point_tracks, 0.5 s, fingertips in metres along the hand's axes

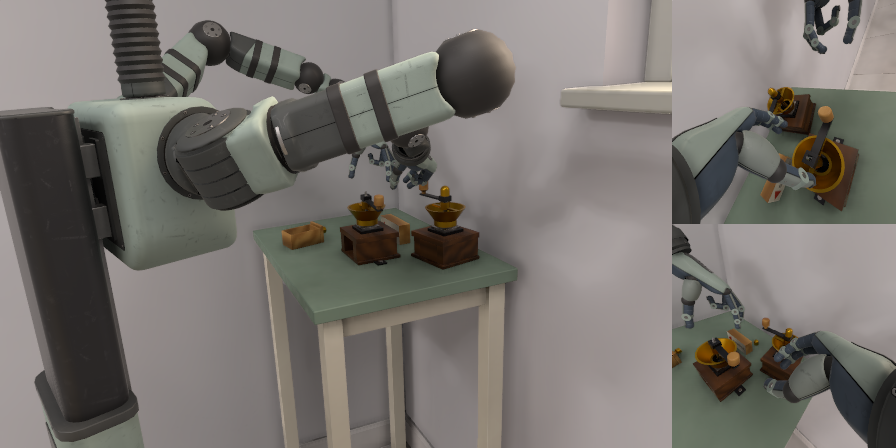R 129 -80 1044, -33 61 72, 81 -21 54, 25, tips 13 21 104, 20 58 105, 5 58 105, -8 34 55. L 78 -110 1209, -8 99 11, -98 -10 17, 72, tips 12 3 105, 20 -82 106, 5 -82 105, -8 -34 55. Base. Camera 429, -7 -96 -28
0: (429.0, 137.3, 0.957)
1: (392.4, 183.7, 1.032)
2: (409.5, 179.9, 1.056)
3 thumb: (0.013, 0.021, 0.104)
4 index: (0.020, 0.058, 0.105)
5 middle: (0.005, 0.058, 0.105)
6 ring: (-0.008, 0.034, 0.055)
10: (374.1, 120.5, 1.195)
11: (349.4, 172.5, 1.216)
12: (389.8, 175.8, 1.201)
13 thumb: (0.012, 0.003, 0.105)
14 index: (0.020, -0.082, 0.106)
15 middle: (0.005, -0.082, 0.105)
16 ring: (-0.008, -0.034, 0.055)
base: (0.000, 0.000, 0.000)

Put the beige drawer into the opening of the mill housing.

0: (429.0, 137.1, 0.957)
1: (392.5, 183.6, 1.032)
2: (409.6, 179.8, 1.056)
5 middle: (0.005, 0.057, 0.105)
6 ring: (-0.008, 0.033, 0.055)
10: (365.2, 126.2, 1.222)
11: (345.2, 178.9, 1.235)
12: (383.8, 178.3, 1.251)
14 index: (0.020, -0.081, 0.106)
15 middle: (0.005, -0.081, 0.105)
